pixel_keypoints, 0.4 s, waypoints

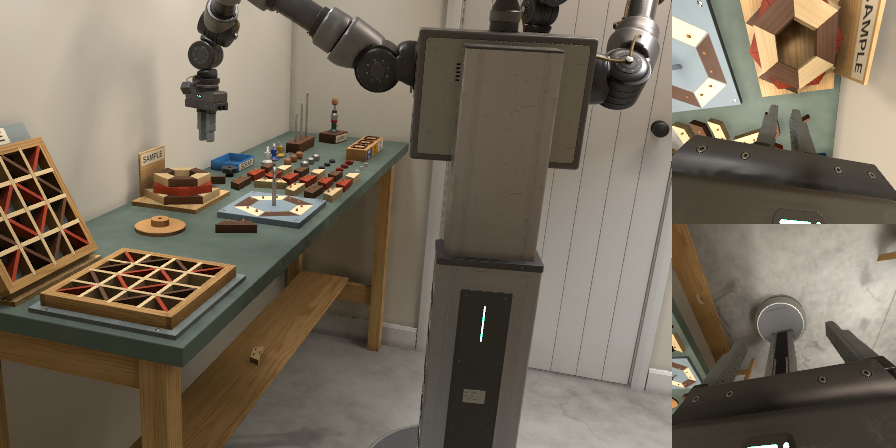R 503 -341 1811, -5 95 30, 99 8 -9, 110. L -338 -228 1810, -5 95 29, -80 -21 56, 18. Base. Camera 505, 5 -95 -30

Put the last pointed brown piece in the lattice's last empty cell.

R696234500665302500715307500 L376296550377361552378364546 B500500500
